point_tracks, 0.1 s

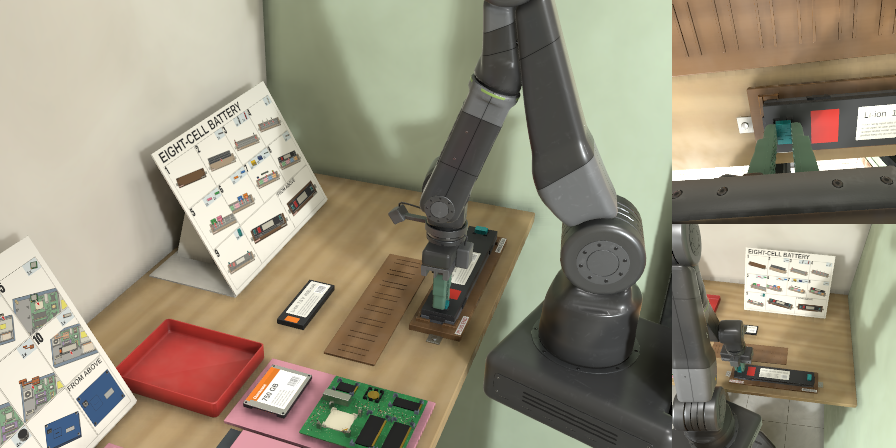R 182 128 1392, 1 87 48, 39 -45 80, 15. Base. Camera 842, -1 -87 -49
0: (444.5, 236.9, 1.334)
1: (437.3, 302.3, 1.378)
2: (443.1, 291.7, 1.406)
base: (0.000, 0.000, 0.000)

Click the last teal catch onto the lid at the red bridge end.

0: (445.1, 236.5, 1.334)
1: (436.3, 304.3, 1.372)
2: (444.6, 289.2, 1.412)
